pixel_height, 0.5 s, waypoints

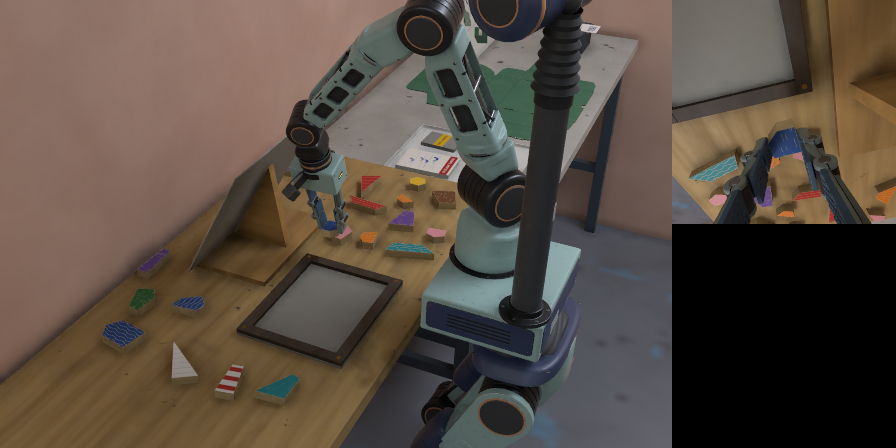R -19 984 1560, 15 95 29, -91 2 42, 32. Base. Camera 1086, 0 54 84, 100 1 0

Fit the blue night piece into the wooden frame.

R310244074499504501494 B499500500
